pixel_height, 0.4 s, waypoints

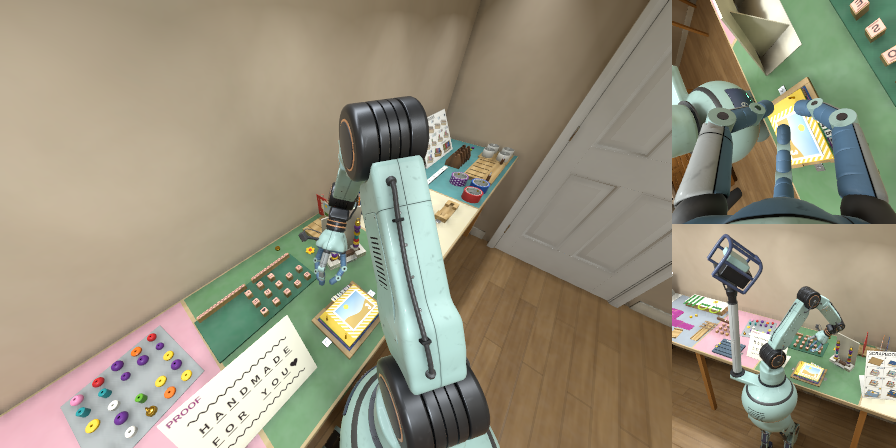R -33 574 389, -21 77 -60, 28 64 72, 28, tips 0 -22 147, 19 11 147, -20 11 147. Base. Camera 741, 0 67 74, 100 0 0

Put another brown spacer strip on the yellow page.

R285290183507467494499t500500500i499501499m500500500
